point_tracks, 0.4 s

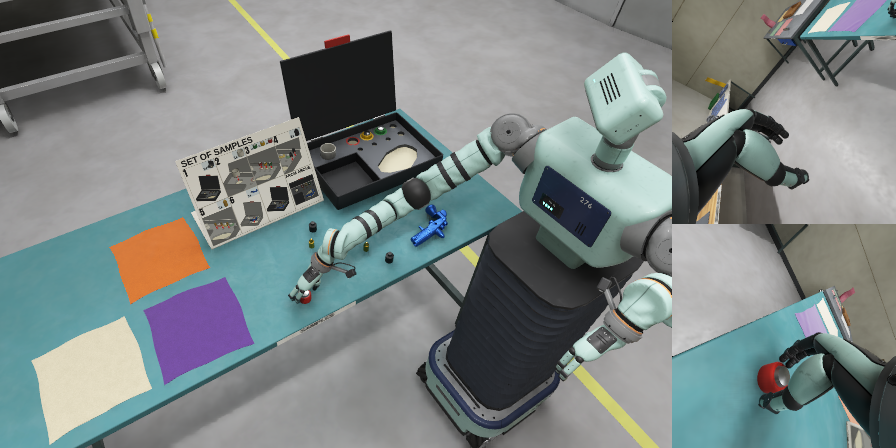R -87 203 1361, -12 54 84, -77 47 -42, 51, tips 13 8 105, 18 71 105, 3 72 105. L 469 277 924, 0 66 75, 85 -39 34, 50, tips 13 -8 105, 18 -71 105, 4 -71 105. Base. Camera 1180, 0 -66 -75
0: (308.2, 274.4, 1.261)
1: (314.7, 286.2, 1.376)
2: (295.2, 299.3, 1.346)
3: (0.013, 0.008, 0.105)
4: (0.018, 0.071, 0.105)
5: (0.003, 0.072, 0.105)
10: (596.9, 333.3, 0.835)
11: (583.5, 354.1, 0.936)
12: (559.6, 371.6, 0.912)
13: (0.013, -0.008, 0.105)
14: (0.018, -0.071, 0.105)
15: (0.004, -0.071, 0.105)
base: (0.000, 0.000, 0.000)

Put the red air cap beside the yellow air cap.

0: (308.3, 275.1, 1.262)
1: (315.0, 286.6, 1.378)
2: (295.2, 299.9, 1.348)
3: (0.013, 0.006, 0.105)
4: (0.018, 0.072, 0.105)
10: (597.0, 333.1, 0.835)
11: (583.6, 354.0, 0.936)
12: (559.6, 371.5, 0.912)
14: (0.018, -0.070, 0.105)
